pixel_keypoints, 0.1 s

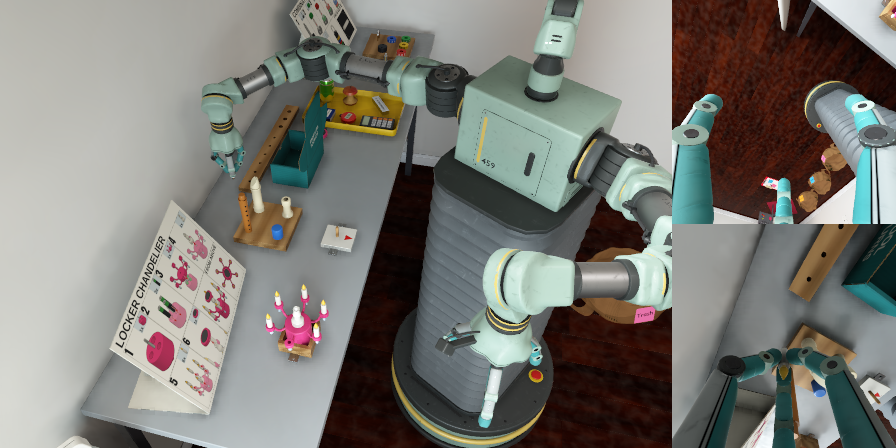R -301 -157 1649, 2 69 73, 96 18 -20, 8, tips 0 -12 146, 10 6 146, -11 6 147. L 245 236 918, 3 69 72, -71 -49 50, 142, tips 0 82 147, 71 -41 147, -71 -41 147. Base. Camera 1236, -2 -69 -72

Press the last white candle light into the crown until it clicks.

R382380461386429463393432463t500507496i490495494m510494495 L664656500610673500695767500 B500500500
